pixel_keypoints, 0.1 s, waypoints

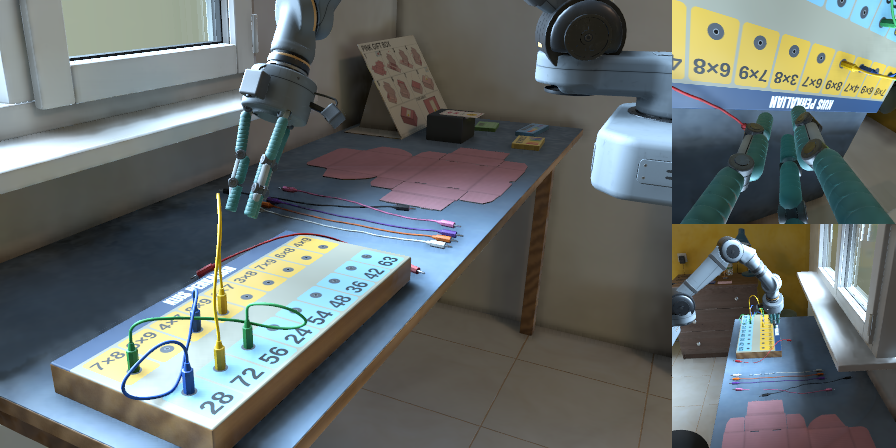R -129 -26 931, -28 96 -7, 51 8 -86, 24. Camera 430, 0 -94 -35

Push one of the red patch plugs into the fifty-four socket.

R434360499405474510407476504
